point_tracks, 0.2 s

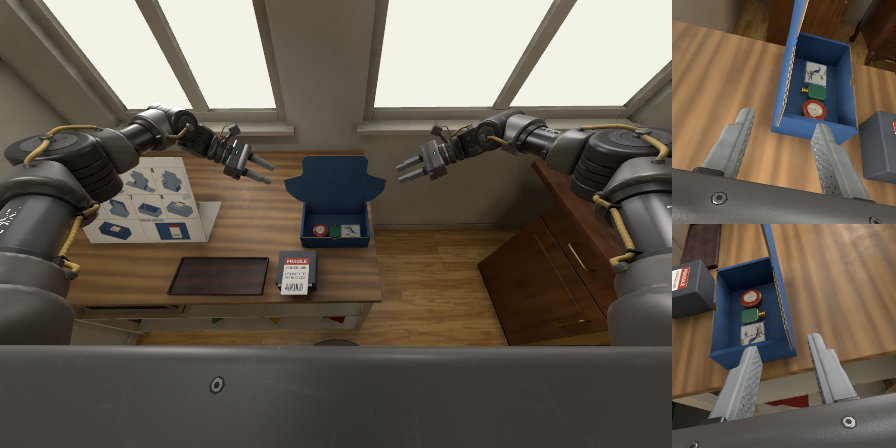R 210 -160 712, -82 32 48, 0 -83 56, 41. L -215 -160 715, 82 33 47, -1 83 -56, 50. Base. Head 0 56. Camera 1520, 0 -56 -83
0: (440.4, 155.2, 0.655)
1: (402.6, 179.5, 0.695)
2: (399.5, 166.1, 0.729)
10: (228.5, 155.0, 0.658)
11: (265.7, 180.7, 0.695)
12: (269.6, 165.3, 0.734)
base: (0.000, 0.000, 0.000)
head: (0.002, 0.976)

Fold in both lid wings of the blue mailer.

0: (440.7, 155.3, 0.653)
1: (402.7, 179.7, 0.693)
2: (399.6, 166.2, 0.727)
10: (228.3, 155.1, 0.657)
11: (265.8, 180.2, 0.694)
12: (269.5, 165.7, 0.731)
